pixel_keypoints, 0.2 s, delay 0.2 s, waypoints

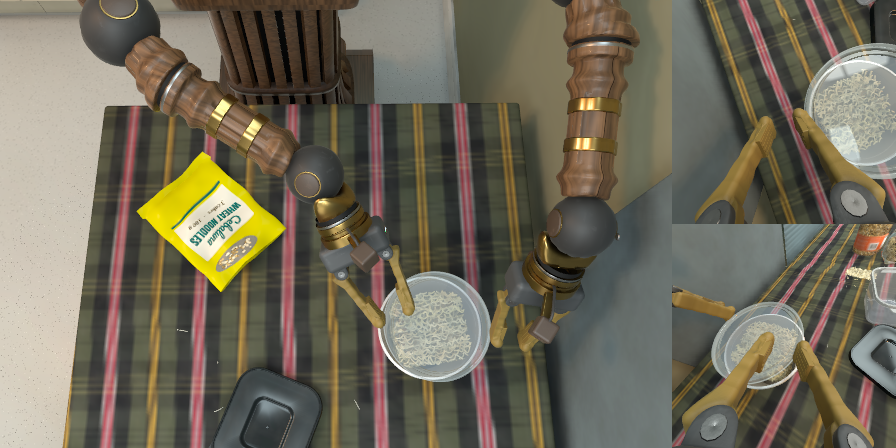R 73 113 800, 48 83 29, -88 43 22, 26. L 241 152 819, -17 72 67, -98 -16 -9, 24. Camera 961, -1 -30 -95

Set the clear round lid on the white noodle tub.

R514513501570613501542631500 L710579499657661498690669499
